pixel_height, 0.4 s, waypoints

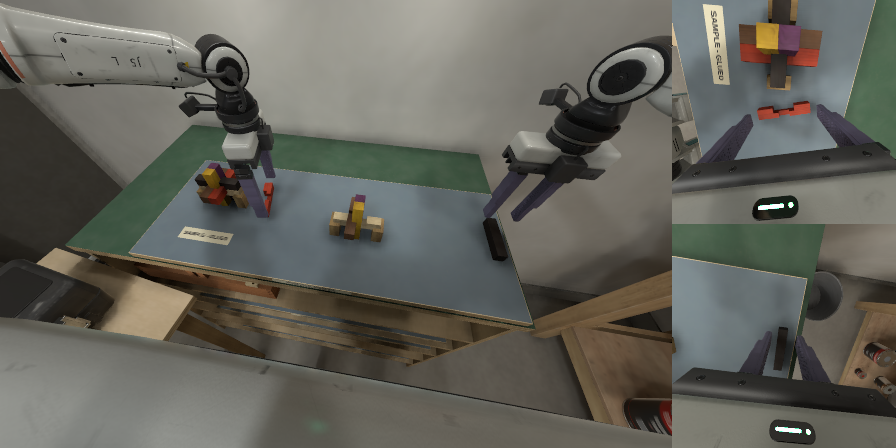R 353 363 303, 0 100 0, 98 0 -18, 45. L -167 381 382, 0 100 0, -4 0 100, 120. Base. Head 9 53. Camera 435, 0 80 60, 100 0 0

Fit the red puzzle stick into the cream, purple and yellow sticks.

R503211072500500500500 L267197032500500500460
